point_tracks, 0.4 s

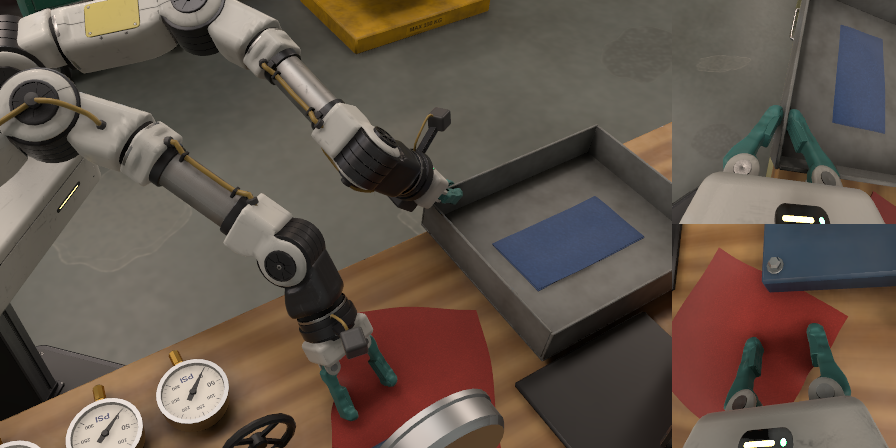R 36 199 822, 45 86 23, -73 50 -47, 50. L 164 -48 1004, 64 18 74, 50 64 -59, 3. Camera 757, 0 -68 -73
0: (319.9, 306.1, 0.794)
1: (385.8, 372.9, 0.839)
2: (344.2, 409.0, 0.806)
10: (400.4, 170.6, 0.915)
11: (452.5, 195.2, 0.997)
12: (442.9, 185.4, 1.011)

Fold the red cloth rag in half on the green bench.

0: (319.1, 300.5, 0.805)
1: (384.2, 365.5, 0.852)
2: (340.6, 402.7, 0.818)
10: (400.6, 170.9, 0.915)
11: (451.9, 194.7, 0.998)
12: (443.7, 186.4, 1.010)
